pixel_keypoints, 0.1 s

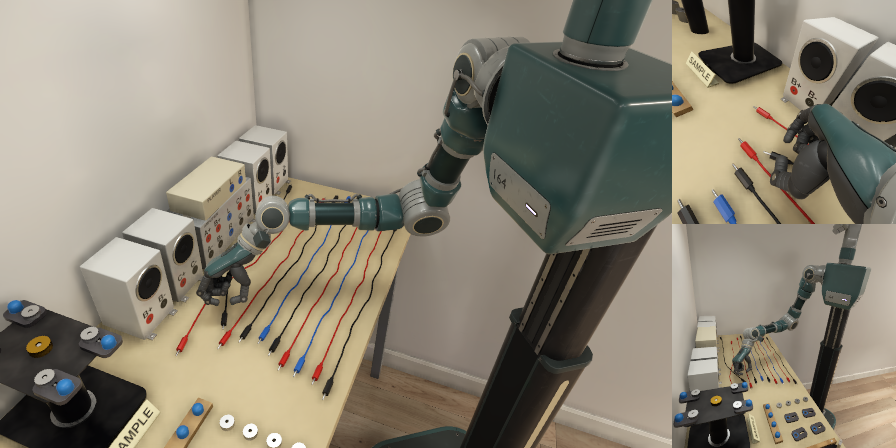R -236 174 961, -1 97 23, -99 2 -11, 10, tips 17 29 106, 18 65 108, 6 43 74, -10 40 66, -21 39 60. Base. Camera 776, 4 -80 -60

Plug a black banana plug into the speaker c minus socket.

R386549514397627514380628514t500501501i500499500r500500500l500500500 B500500500
